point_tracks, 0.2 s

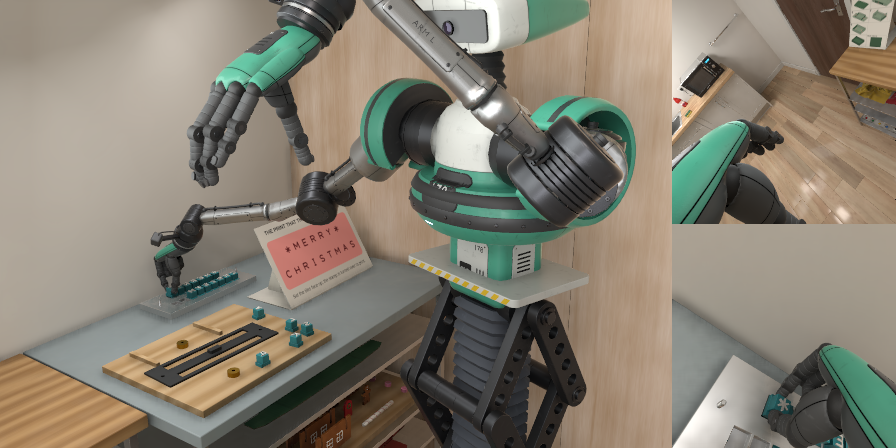R -426 163 1845, 4 96 29, -77 -16 62, 5, tips 15 32 124, 16 59 126, 7 45 63, -10 43 56, -22 42 51. L -83 -63 734, 3 95 30, 84 -19 51, 96, tips 15 12 123, 21 -106 124, 4 -106 125, -13 -107 122, -28 -104 102. Base. Camera 728, -3 -96 -29
0: (164.6, 242.1, 1.811)
1: (172.5, 287.5, 1.838)
2: (166.4, 285.5, 1.853)
3: (0.015, 0.032, 0.124)
4: (0.016, 0.059, 0.126)
5: (0.007, 0.045, 0.063)
6: (-0.010, 0.043, 0.056)
7: (-0.022, 0.042, 0.051)
10: (246.0, 40.6, 0.699)
11: (303.3, 153.6, 0.764)
12: (201.1, 169.9, 0.705)
13: (0.015, 0.012, 0.123)
14: (0.021, -0.106, 0.124)
15: (0.004, -0.106, 0.125)
16: (-0.013, -0.107, 0.122)
17: (-0.028, -0.104, 0.102)
base: (0.000, 0.000, 0.000)

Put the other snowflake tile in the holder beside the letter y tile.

0: (164.7, 243.4, 1.812)
1: (171.9, 288.5, 1.840)
2: (167.1, 286.9, 1.853)
3: (0.017, 0.048, 0.119)
4: (0.019, 0.042, 0.119)
5: (0.007, 0.044, 0.063)
7: (-0.021, 0.042, 0.051)
10: (246.3, 40.6, 0.699)
11: (303.5, 153.6, 0.764)
12: (201.4, 169.9, 0.705)
